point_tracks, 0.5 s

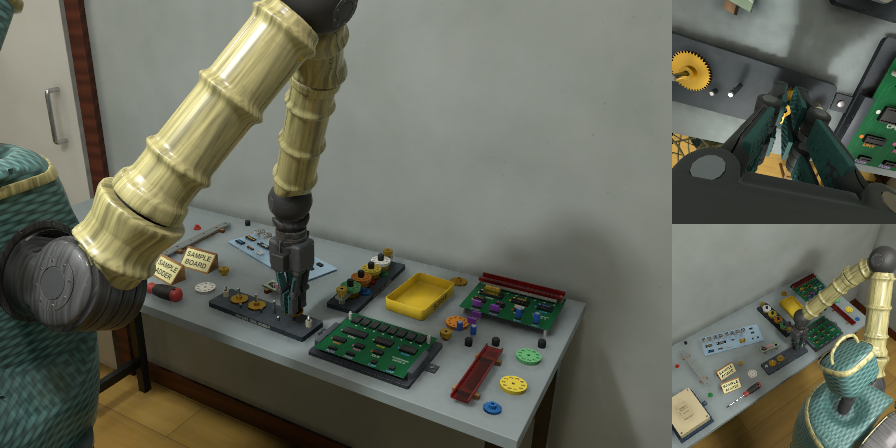R -90 165 1335, 0 92 39, 83 21 -51, 7. Base. Camera 715, 0 -93 -38
0: (290.8, 249.9, 1.289)
1: (287.4, 299.5, 1.342)
2: (297.5, 303.0, 1.328)
base: (0.000, 0.000, 0.000)

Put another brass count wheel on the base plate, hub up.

0: (291.1, 255.0, 1.293)
1: (289.0, 304.7, 1.345)
2: (296.6, 307.4, 1.334)
